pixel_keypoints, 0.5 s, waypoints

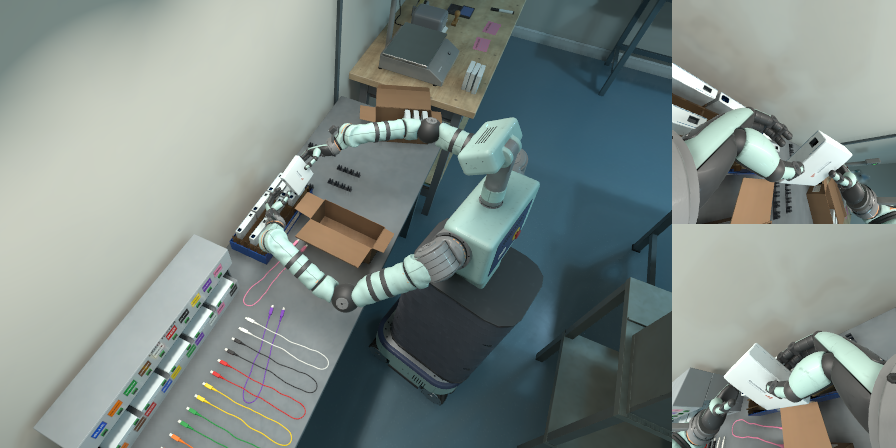R -115 -203 1509, -53 77 -35, -71 -18 68, 18, tips 13 23 105, 21 52 106, 5 53 105. L -179 -108 1465, 53 -78 34, 71 19 -68, 33, tips 12 -16 104, 20 -61 105, 5 -62 105. Base. Camera 1348, 3 -58 -81

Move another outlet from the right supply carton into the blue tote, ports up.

R485377501469413504465412497t504516495i498490496m500494498 L428491503453452503444448502t500500500i500500500m500500500 B500500499
